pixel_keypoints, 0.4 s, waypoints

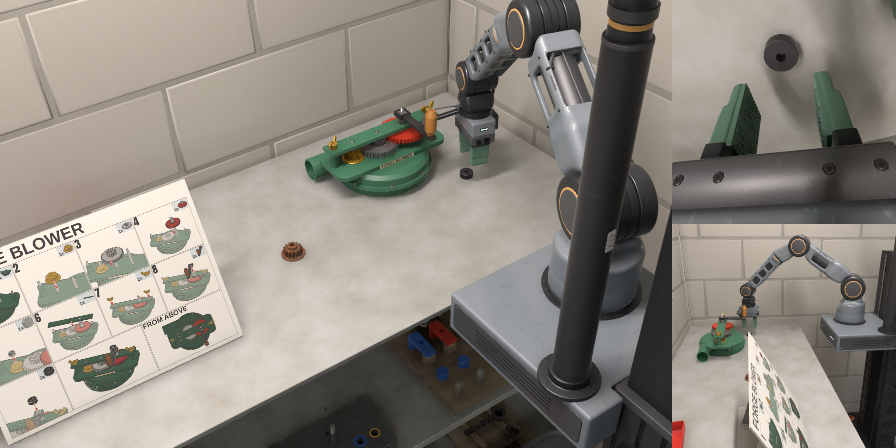R 303 -157 1703, 7 78 62, -26 -58 77, 46. Base. Camera 1015, -7 -78 -62

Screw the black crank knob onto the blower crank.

R630351516634432516623408515 B500500500
